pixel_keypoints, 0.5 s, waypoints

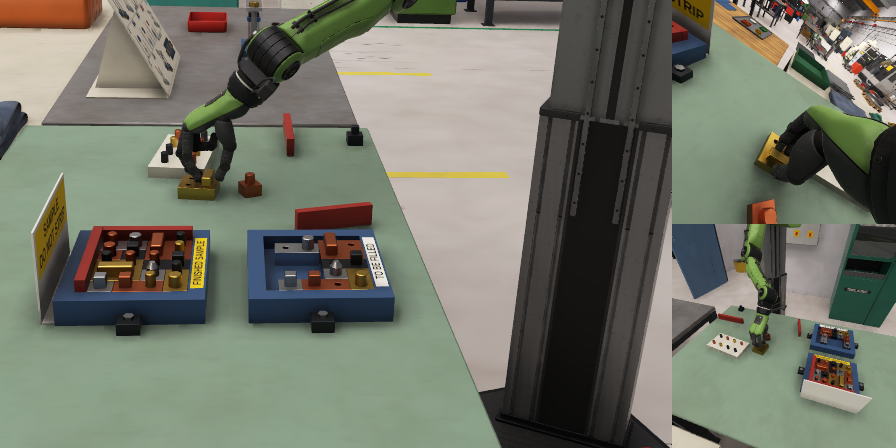R -208 -84 1504, -4 92 39, -100 -5 3, 20, tips 15 28 124, 24 62 126, 6 64 125, -10 40 66. Base. Camera 558, 4 -92 -39

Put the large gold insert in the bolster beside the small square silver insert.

R371316501378423501366423500t500505500i500494499m500492500r500501499 B500500500
